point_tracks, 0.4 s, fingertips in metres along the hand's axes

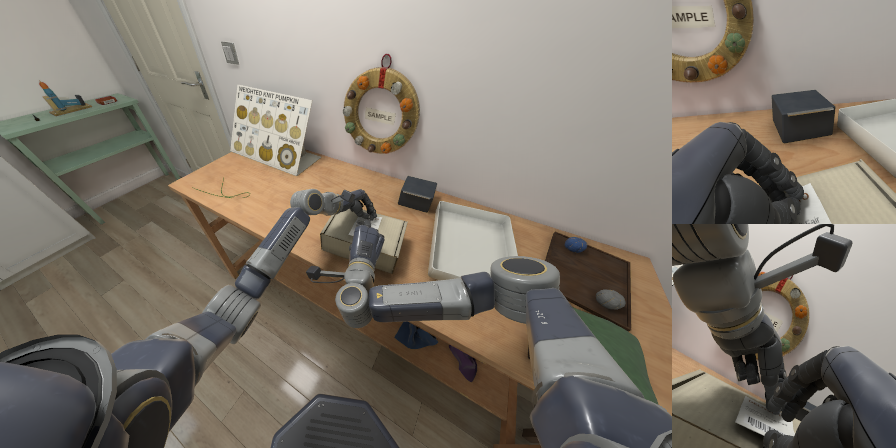R 69 32 645, 8 -9 99, 26 -96 -11, 14, tips 15 32 124, 24 61 125, 6 61 125, -10 41 66, -22 39 60. L 113 -27 715, 64 58 49, -38 80 -46, 0, tips 15 -41 124, 23 -50 125, 5 -48 124, -10 -41 61, -22 -40 55. Base. Camera 1398, 0 -70 -72
0: (360.3, 241.4, 0.526)
1: (357.4, 239.8, 0.647)
2: (360.5, 228.5, 0.643)
3 thumb: (0.015, 0.032, 0.124)
4 index: (0.024, 0.061, 0.125)
5 middle: (0.006, 0.061, 0.125)
6 ring: (-0.010, 0.041, 0.066)
7 little: (-0.022, 0.039, 0.060)
10: (347.0, 190.0, 0.656)
11: (369.3, 217.1, 0.711)
12: (371.2, 212.2, 0.720)
13 thumb: (0.015, -0.041, 0.124)
14 index: (0.023, -0.050, 0.125)
15 middle: (0.005, -0.048, 0.124)
16 ring: (-0.010, -0.041, 0.061)
17 little: (-0.022, -0.040, 0.055)
base: (0.000, 0.000, 0.000)

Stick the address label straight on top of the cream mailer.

0: (359.9, 241.9, 0.526)
1: (357.0, 240.2, 0.647)
2: (360.2, 228.8, 0.643)
3 thumb: (0.015, 0.033, 0.125)
4 index: (0.024, 0.061, 0.126)
10: (346.9, 191.8, 0.662)
11: (368.8, 218.9, 0.716)
12: (370.7, 214.0, 0.726)
13 thumb: (0.016, -0.044, 0.123)
14 index: (0.023, -0.049, 0.125)
15 middle: (0.006, -0.049, 0.124)
16 ring: (-0.011, -0.041, 0.061)
17 little: (-0.021, -0.040, 0.055)
